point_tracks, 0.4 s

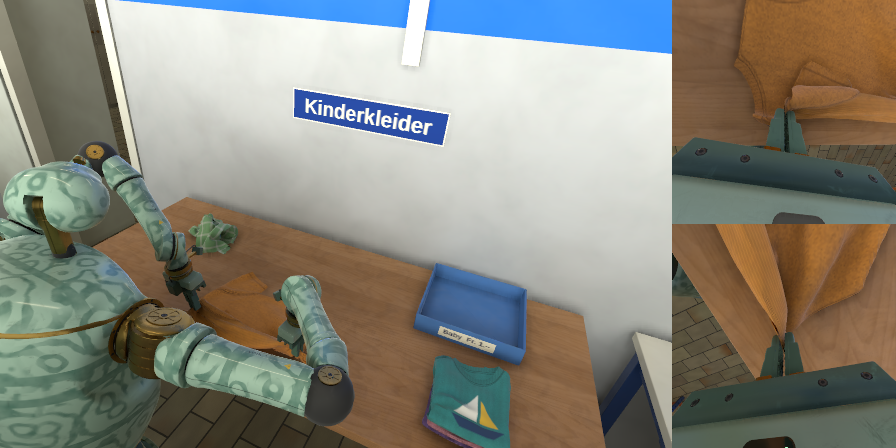R -101 330 1004, -10 82 56, 55 -43 72, 5. L -407 233 1104, 11 84 54, 86 19 -48, 3. Base. Camera 1665, 6 -86 -51
0: (298.5, 317.4, 0.936)
1: (293.4, 351.9, 0.994)
2: (299.3, 345.6, 1.013)
10: (180.2, 271.9, 1.039)
11: (196.5, 305.0, 1.099)
12: (191.1, 302.7, 1.109)
base: (0.000, 0.000, 0.000)

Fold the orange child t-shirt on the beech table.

0: (299.3, 317.2, 0.936)
1: (290.3, 355.8, 0.983)
2: (303.5, 341.6, 1.024)
10: (180.2, 271.9, 1.039)
11: (196.2, 304.8, 1.099)
12: (191.5, 302.8, 1.108)
